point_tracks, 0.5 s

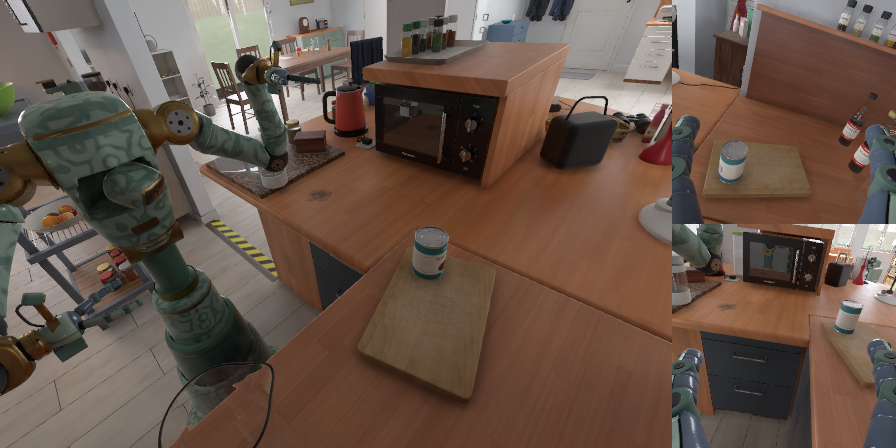R -318 105 459, 63 -47 62, 75 17 -63, 83, tips 0 -49 96, 0 49 97. L -72 -294 633, 76 39 -51, -64 34 -69, 83, tips 0 50 96, 0 -49 97. Camera 600, -10 -79 -61
0: (22.1, 350.9, 0.385)
1: (113.2, 282.7, 0.492)
2: (134.9, 304.8, 0.427)
3: (0.000, -0.049, 0.096)
4: (0.000, 0.049, 0.097)
10: (262.9, 72.6, 0.695)
11: (281.1, 81.2, 0.597)
12: (317.0, 80.5, 0.669)
13: (0.000, 0.050, 0.096)
14: (0.000, -0.049, 0.097)

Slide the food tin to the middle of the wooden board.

0: (50.9, 371.3, 0.418)
1: (130.3, 303.3, 0.525)
2: (152.9, 326.6, 0.460)
10: (268.4, 97.0, 0.728)
11: (286.5, 108.9, 0.630)
12: (320.2, 105.4, 0.701)
